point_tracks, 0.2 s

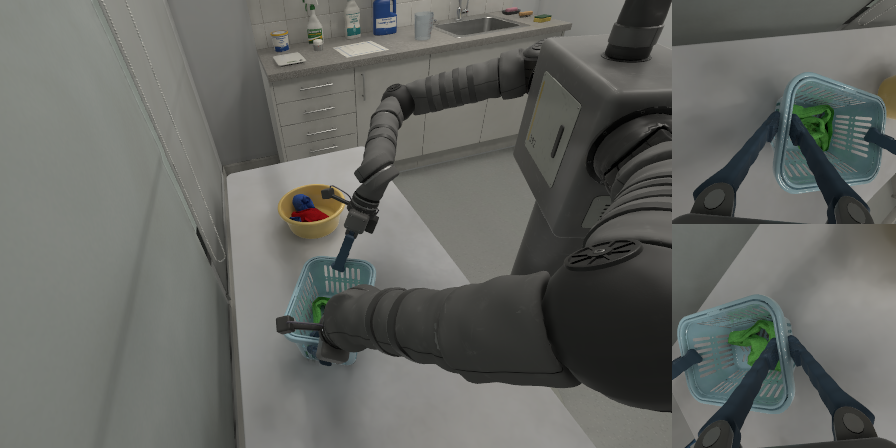R 10 99 889, -32 85 42, 23 -37 90, 9. L -38 242 723, -28 44 86, 17 -85 49, 10. Camera 1505, -8 -77 -64
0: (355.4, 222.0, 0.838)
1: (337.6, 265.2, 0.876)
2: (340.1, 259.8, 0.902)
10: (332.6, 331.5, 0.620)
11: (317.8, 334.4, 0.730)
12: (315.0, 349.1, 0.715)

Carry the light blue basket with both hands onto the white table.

0: (355.2, 218.6, 0.831)
1: (337.7, 261.5, 0.873)
2: (339.4, 257.7, 0.891)
10: (332.1, 327.9, 0.613)
11: (316.8, 333.8, 0.721)
12: (314.8, 343.8, 0.711)
